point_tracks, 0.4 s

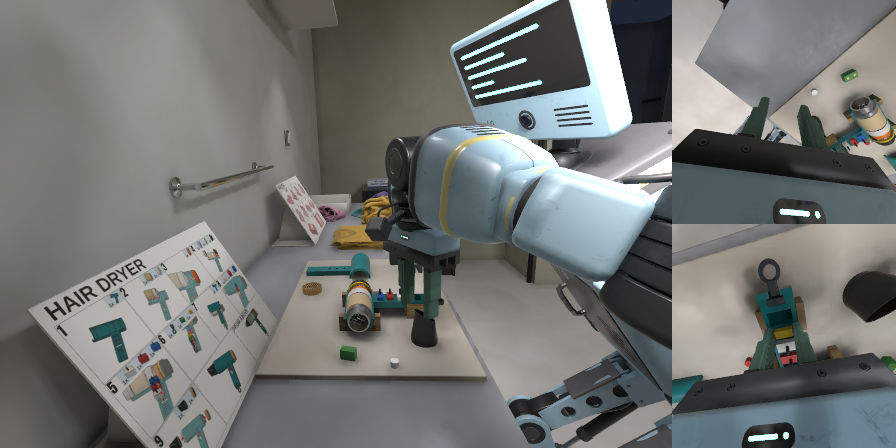R 175 166 813, 5 97 23, -8 24 -97, 25. L 124 118 506, 6 97 24, -47 -18 87, 41. Base. Camera 424, -5 -97 -23
0: (407.8, 244.4, 0.785)
1: (406.5, 288.0, 0.835)
2: (408.9, 296.2, 0.791)
10: (417.4, 224.0, 0.478)
11: (404.7, 294.0, 0.533)
12: (432.3, 309.6, 0.480)
base: (0.000, 0.000, 0.000)

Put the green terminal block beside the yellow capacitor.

0: (407.7, 243.3, 0.784)
1: (406.3, 286.2, 0.839)
2: (409.2, 296.1, 0.786)
10: (415.4, 224.7, 0.481)
11: (402.7, 294.4, 0.535)
12: (430.5, 309.7, 0.483)
